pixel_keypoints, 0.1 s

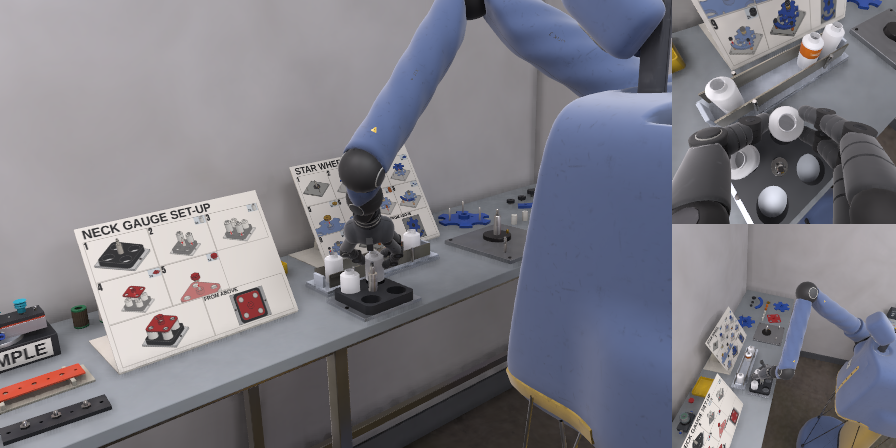R 88 81 1568, 11 52 85, 99 -8 -8, 33, tips 0 -27 176, 15 27 178, -15 29 178. Base. Camera 629, -6 -96 -29

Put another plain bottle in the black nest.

R532514499528552498544551499t500513496i500490498m500490497 B500500500
